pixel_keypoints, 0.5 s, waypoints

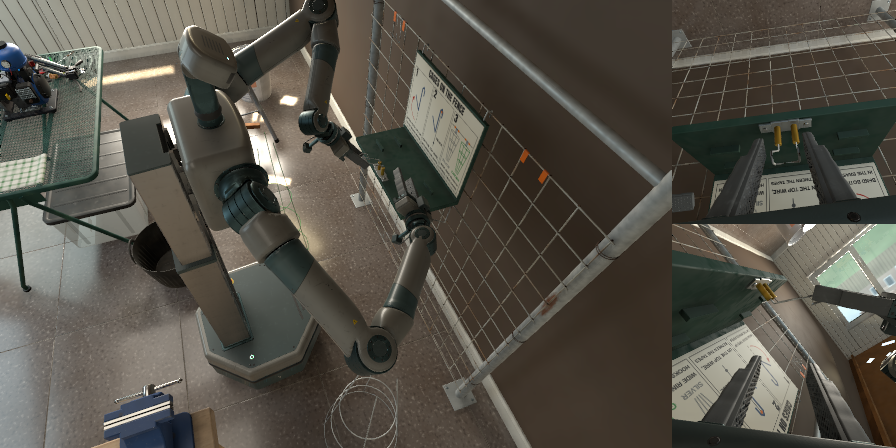R 214 -147 1218, -9 -75 65, -68 -43 -59, 55. L 89 -221 1327, 60 31 74, -33 -74 58, 46. Base. Camera 1959, 1 -61 -80

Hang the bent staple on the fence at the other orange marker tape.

R574470500 L522364496522394503529412503 B500500500
